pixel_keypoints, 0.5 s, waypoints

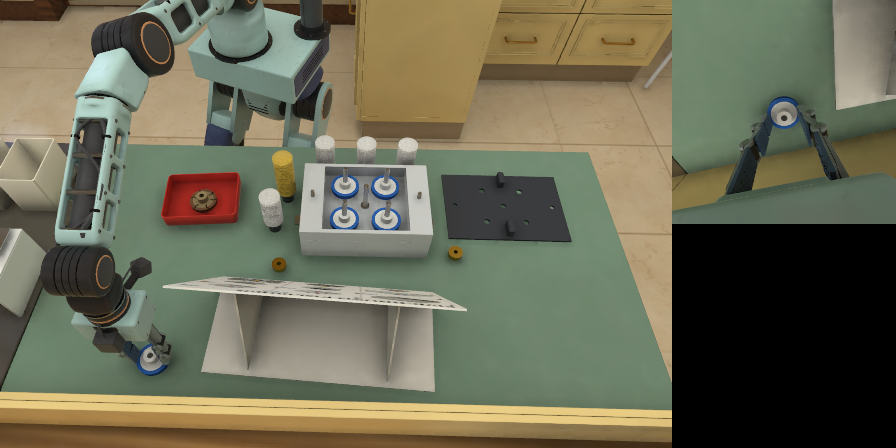R -335 230 838, 0 60 80, 100 3 -2, 46. Camera 858, 0 -56 -83

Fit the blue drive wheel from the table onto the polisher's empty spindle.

R288648500305690499320691500
